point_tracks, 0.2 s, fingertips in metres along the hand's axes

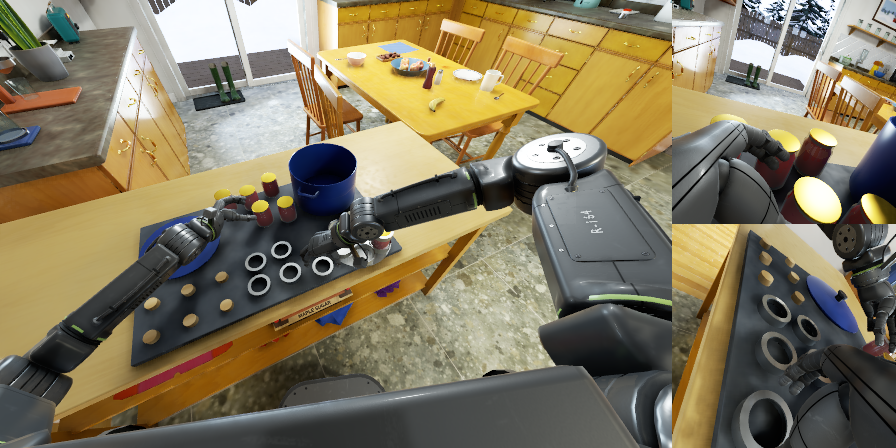R -36 103 606, 0 62 79, -100 -6 5, 65, tips 13 0 105, 20 78 106, 5 78 105, -8 34 56, -17 33 50. L -253 -43 655, 70 -9 70, 58 64 -50, 67, tips 13 0 105, 20 -79 105, 5 -79 106, -9 -34 55, -18 -33 50. Base. Camera 584, 0 -62 -79
0: (319.0, 235.9, 0.511)
1: (337.5, 263.2, 0.604)
2: (305.4, 261.0, 0.608)
3 thumb: (0.013, 0.000, 0.105)
4 index: (0.020, 0.078, 0.106)
5 middle: (0.005, 0.078, 0.105)
6 ring: (-0.008, 0.034, 0.056)
7 little: (-0.017, 0.033, 0.050)
10: (198.9, 209.9, 0.571)
11: (252.3, 217.5, 0.633)
12: (240.5, 199.0, 0.677)
13 thumb: (0.013, 0.000, 0.105)
14 index: (0.020, -0.079, 0.105)
15 middle: (0.005, -0.079, 0.106)
16 ring: (-0.009, -0.034, 0.055)
17 little: (-0.018, -0.033, 0.050)
base: (0.000, 0.000, 0.000)

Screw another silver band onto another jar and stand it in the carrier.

0: (320.0, 240.0, 0.524)
1: (336.4, 266.0, 0.617)
2: (308.1, 264.1, 0.620)
3 thumb: (0.013, 0.002, 0.105)
4 index: (0.020, 0.077, 0.106)
5 middle: (0.005, 0.077, 0.105)
10: (210.8, 214.1, 0.599)
11: (260.8, 221.0, 0.661)
12: (248.9, 203.0, 0.705)
13 thumb: (0.012, 0.000, 0.104)
14 index: (0.020, -0.079, 0.106)
